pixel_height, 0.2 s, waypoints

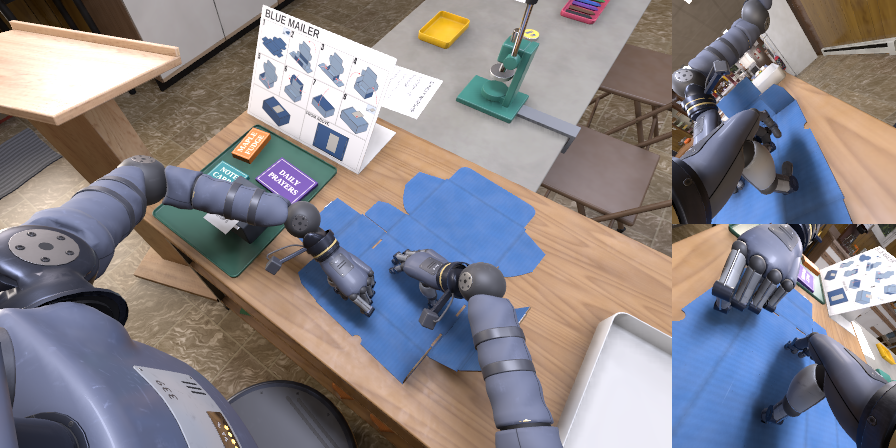R 138 779 316, 0 100 3, -64 -2 77, 96, tips 16 -10 123, 21 106 124, 4 108 125, -13 107 121, -28 104 102. L 11 770 271, 22 95 -22, -67 32 67, 25, tips 16 -19 106, 16 -75 107, 6 -43 74, -10 -40 66, -22 -39 60. Base. Camera 794, -4 85 53, 100 4 0

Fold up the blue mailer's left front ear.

R412289006497500499491t500502500i500500500m501489502r500500500l499500500 L356308012504500504501t500500500i500500500m500500500r500500501l501500500 B500500500
